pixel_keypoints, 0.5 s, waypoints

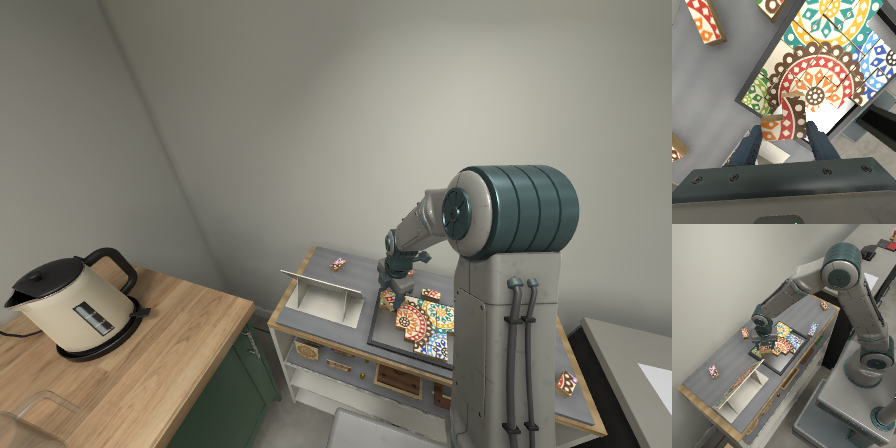R 166 221 747, 0 78 63, 40 57 -71, 58. Base. Camera 1555, 0 -78 -62

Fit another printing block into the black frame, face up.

R571614422564636429562668430 B500500500
